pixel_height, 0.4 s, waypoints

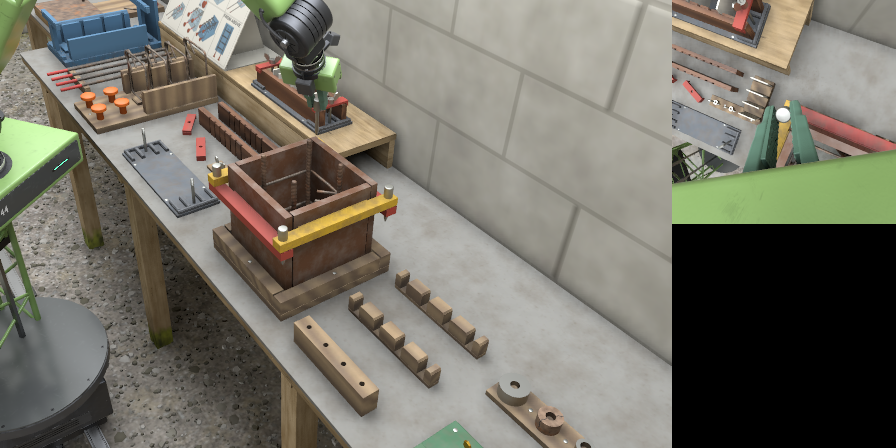R -6 675 1288, 15 89 43, 95 0 -32, 16. Base. Camera 950, 3 61 79, 100 -5 0

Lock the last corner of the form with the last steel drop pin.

R317114253501500500484 B500500500
